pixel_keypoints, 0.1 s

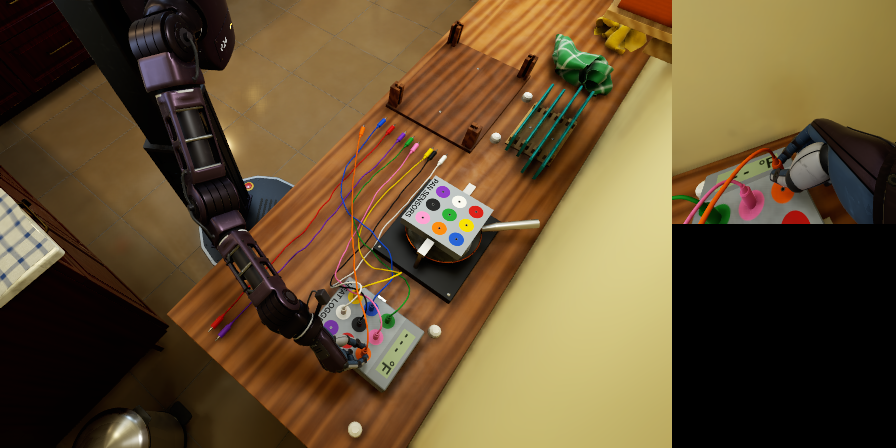R 54 260 802, 75 14 65, 23 86 -45, 1, tips 12 30 105, 13 51 105, 5 37 55, -9 36 49, -18 35 44. Base. Camera 942, -2 -46 -89

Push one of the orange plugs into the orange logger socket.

R479694500524682498525694502t501506498i501494499m500501500r500500500l500500500 B500500500
